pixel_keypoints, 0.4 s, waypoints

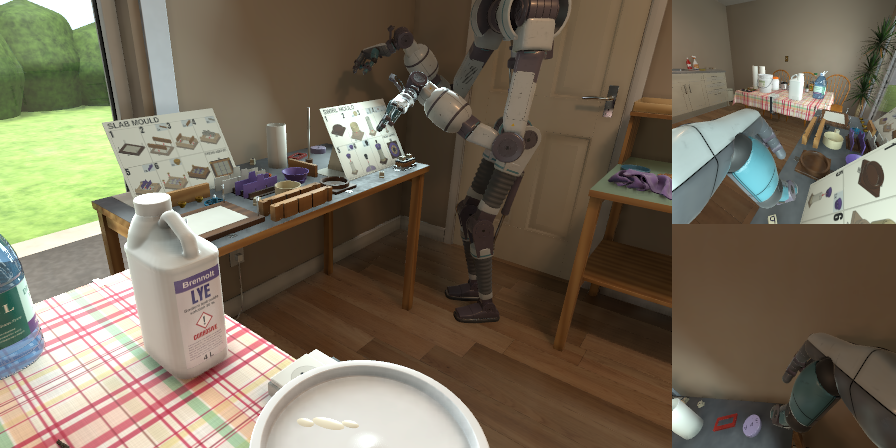R 119 -741 2162, -50 85 -14, -69 -30 66, 25, tips 22 26 153, 22 89 155, 9 54 93. L 176 -379 1750, -61 77 18, -1 -24 97, 24, tips 21 -27 153, 22 -89 155, 8 -54 93. Base. Camera 1304, 1 -92 -40

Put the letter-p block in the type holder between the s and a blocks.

R536240500t500500500i500500500m500500500 L572376529550407536552412532t500500500i500500500m500500500 B500500500
